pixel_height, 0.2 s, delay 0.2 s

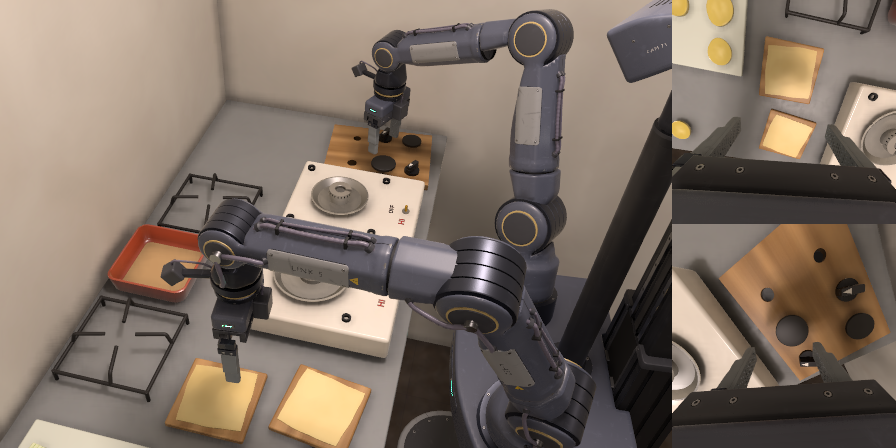R 140 904 1246, 0 100 0, 62 0 79, 73. L -111 818 610, 0 100 0, 14 0 99, 110. Base. Camera 1008, 2 68 73, 100 -3 0

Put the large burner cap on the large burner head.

R384150061501499500500 L242340190500500500500 B500500500
